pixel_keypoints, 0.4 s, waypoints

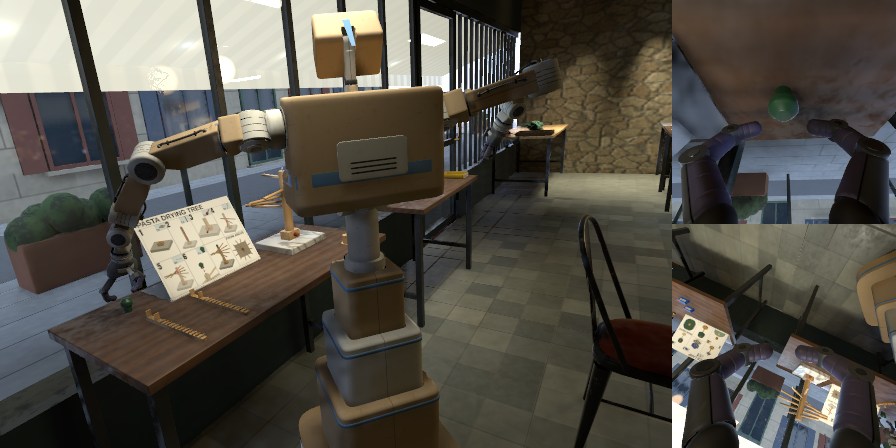R 558 -243 1549, -23 70 68, -33 60 -73, 23, tips 0 -20 130, 0 19 130. L -689 234 1306, -20 87 45, -57 28 -78, 47, tips 0 32 130, 0 -32 131. Base. Camera 582, -8 -96 -28

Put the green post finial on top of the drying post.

R658366500643402497642408503t500499500i500500500 L290576508282626511300615505t500500500i500500500 B500500500
